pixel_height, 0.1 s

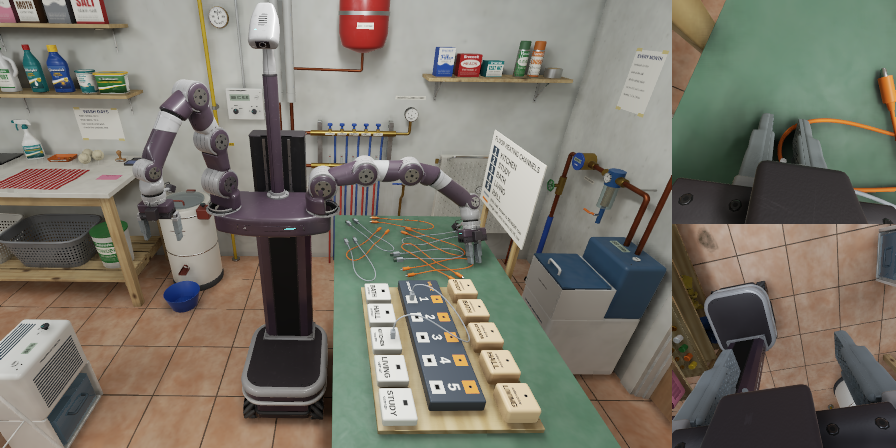R -557 628 1050, 0 100 0, -100 0 1, 94. L 540 806 1185, 11 88 -46, -97 0 -23, 22. Base. Camera 823, 1 48 88, 100 -1 0

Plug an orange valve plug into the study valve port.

R162235195 L474259018501500500478 B500500500
